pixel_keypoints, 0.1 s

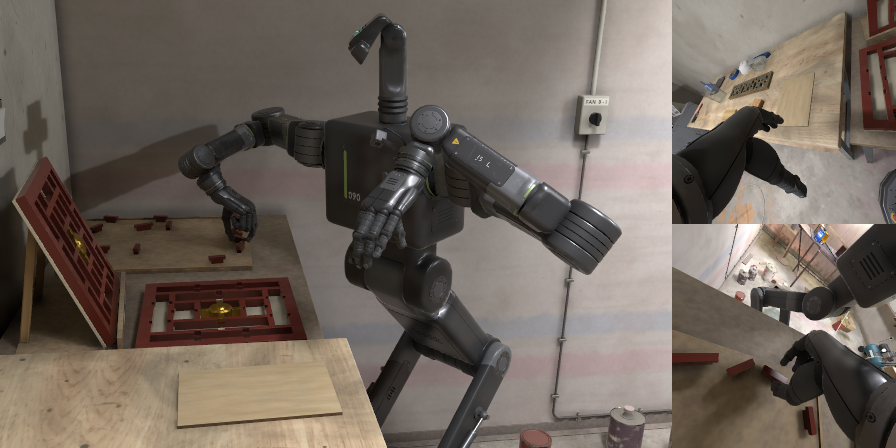R -245 33 1887, -2 95 30, 99 5 -10, 16, tips 15 25 124, 15 68 125, 6 44 74, -10 40 66, -21 39 59. L 74 44 1253, -2 95 30, 70 -20 69, 96, tips 15 12 123, 21 -106 124, 4 -106 125, -13 -107 122, -28 -104 102. Base. Camera 1497, 2 -95 -30

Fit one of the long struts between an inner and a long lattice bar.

R402454501398521501409522501t500505500i500497500m500500500r500500500l500500500 L545435500564526500519549500 B500500500
